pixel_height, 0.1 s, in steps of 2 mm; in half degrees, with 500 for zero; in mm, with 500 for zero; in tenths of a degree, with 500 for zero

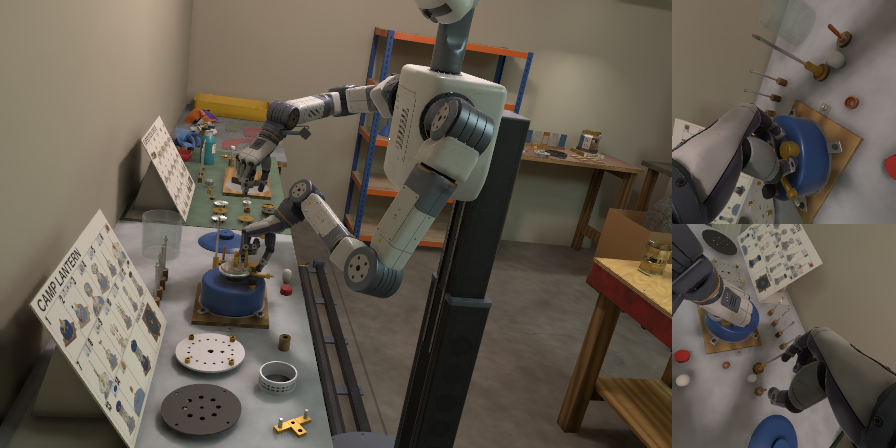R -156 474 1536, 0 100 0, -60 0 -80, 27, tips 15 18 124, 15 77 126, 6 44 74, -10 40 66, -22 39 60. L -121 620 1363, -8 93 -36, 97 -1 -23, 10, tips 16 -28 124, 16 -63 126, 7 -43 68, -10 -40 61, -21 -39 55. Base. Camera 1538, 5 33 94, 99 -15 0

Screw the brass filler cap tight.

R252188532500500500501t500500500i500500499m500500499r500500500l500500500 L251264459501557500490t502480493i503521493m500500497r500499497l500499498 B500500500
